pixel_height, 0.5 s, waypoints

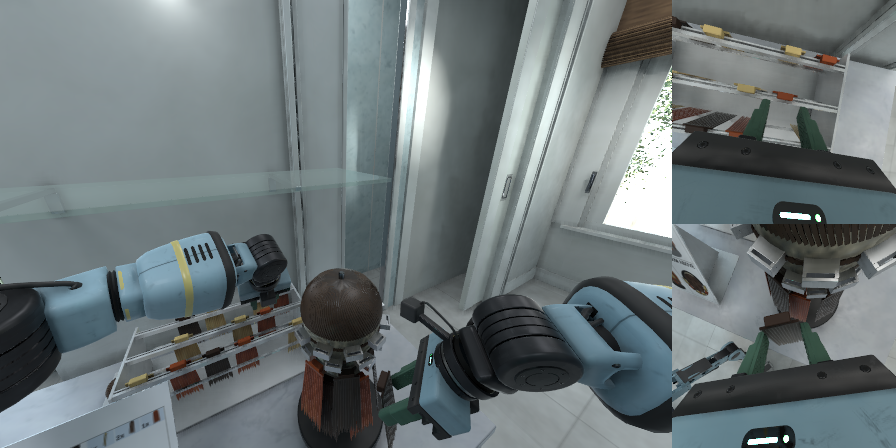R 88 367 231, -50 83 26, 46 0 89, 46. L -187 392 481, -23 87 44, 89 0 46, 39. Base. Camera 597, 0 34 94, 100 0 0

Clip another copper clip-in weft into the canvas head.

R394378206503519505488 L265303187500498500500 B500500500
